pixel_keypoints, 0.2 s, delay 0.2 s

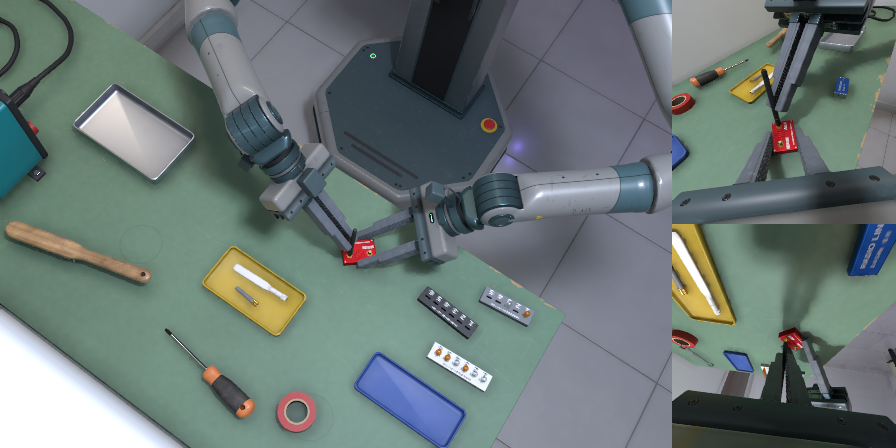R 17 27 1173, 54 67 50, 58 -73 36, 7. L 51 45 1223, -79 32 52, -12 -92 39, 41. Camera 1156, 6 -39 -92

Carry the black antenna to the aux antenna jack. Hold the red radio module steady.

R481431508505525503514515500 L585504500525517499529556502
